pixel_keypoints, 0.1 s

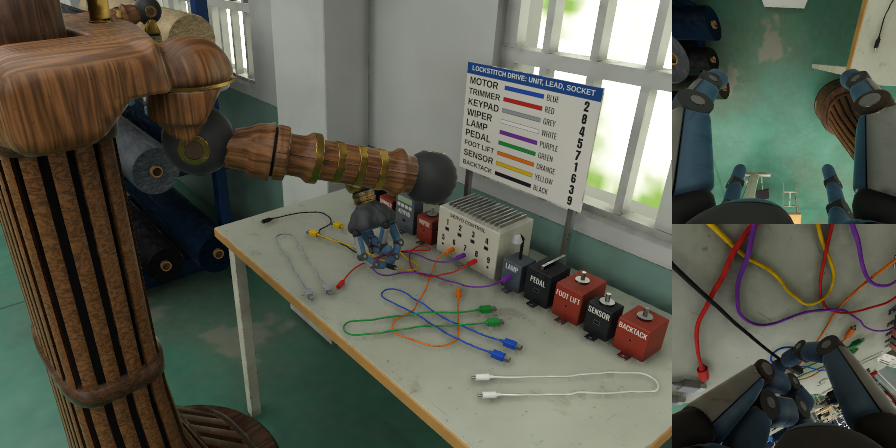R 135 114 1520, 31 95 1, 49 -15 -86, 0, tips 0 33 124, 9 -1 163, 0 -29 68, -9 -1 163. L -573 -405 1881, 2 89 45, 99 4 -13, 195, tips 0 110 179, 110 0 179, 0 -110 179, -110 0 179. Base. Camera 1640, -2 -89 -45

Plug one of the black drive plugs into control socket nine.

R535496500547560498551560498t500502497i487500490m501510479r513500489 L321261500
